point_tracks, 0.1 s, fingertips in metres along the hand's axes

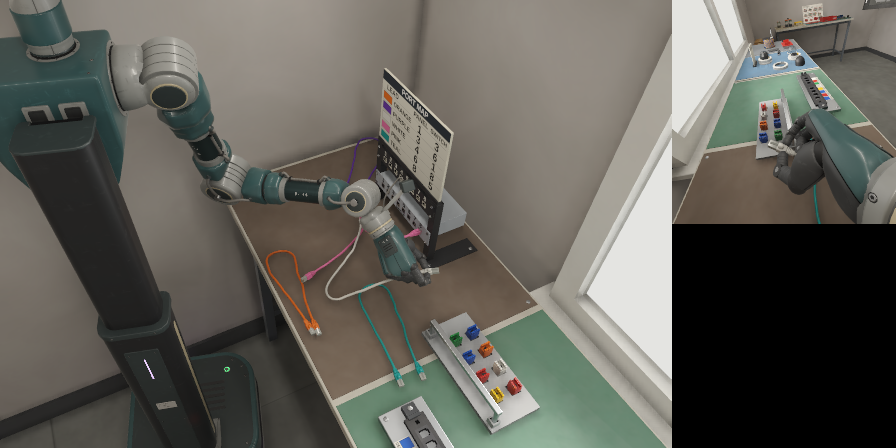R 199 108 1206, 68 49 55, 3 73 -69, 2, tips 18 35 106, 18 58 108, 6 46 63, -11 43 55, -23 42 50. Base. Camera 1908, 0 -68 -73
0: (392.6, 247.4, 1.140)
1: (426.4, 269.1, 1.213)
2: (427.9, 277.3, 1.198)
3 thumb: (0.018, 0.035, 0.106)
4 index: (0.018, 0.058, 0.108)
5 middle: (0.006, 0.046, 0.063)
6 ring: (-0.011, 0.043, 0.055)
7 little: (-0.023, 0.042, 0.050)
base: (0.000, 0.000, 0.000)

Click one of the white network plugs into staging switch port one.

0: (385.0, 237.1, 1.107)
1: (423.5, 260.7, 1.173)
2: (424.4, 268.1, 1.159)
3 thumb: (0.019, 0.044, 0.101)
4 index: (0.020, 0.049, 0.103)
7 little: (-0.022, 0.042, 0.050)
